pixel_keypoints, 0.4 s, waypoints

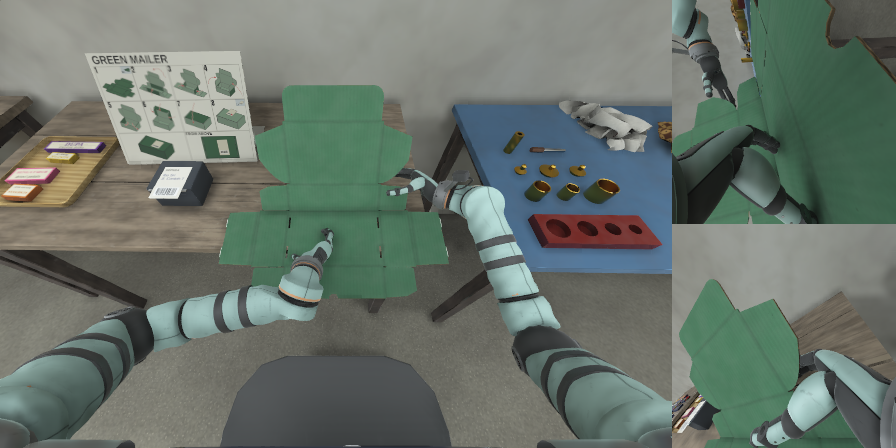R 128 -101 600, -99 9 9, 0 -67 74, 71, tips 13 -2 104, 18 82 105, 3 81 105. L -66 56 625, -45 -16 88, -77 56 -29, 81, tips 11 7 103, 12 -92 102, 3 -90 104. Base. Head 0 48. Camera 1340, 0 -56 -83

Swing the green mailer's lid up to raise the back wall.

R602431488554454494549425484t500500500i500495501m500500500 L493551512456549508488515511t502506498i505501501m501498500 B500500500
